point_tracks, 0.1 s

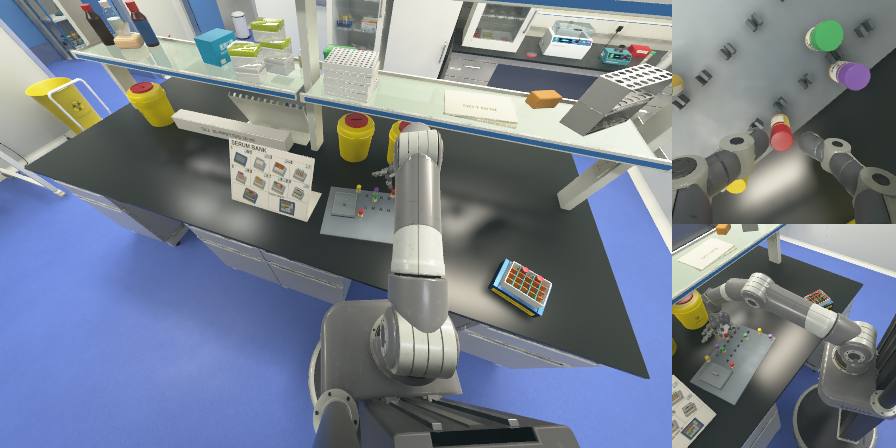R 287 -173 1104, -3 51 86, -57 -71 40, 26, tips 0 -26 176, 30 125 157, 0 24 178, -30 120 161. Base. Camera 892, 0 -56 -83
0: (400.3, 170.6, 1.001)
1: (396.5, 191.1, 1.094)
2: (390.2, 185.0, 1.113)
3: (0.000, -0.026, 0.176)
4: (0.030, 0.125, 0.157)
5: (0.000, 0.024, 0.178)
6: (-0.030, 0.120, 0.161)
base: (0.000, 0.000, 0.000)

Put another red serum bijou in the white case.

0: (400.1, 171.8, 1.007)
1: (395.8, 191.5, 1.102)
2: (390.7, 186.5, 1.117)
3: (0.000, -0.021, 0.176)
5: (0.000, 0.018, 0.178)
6: (-0.030, 0.125, 0.156)
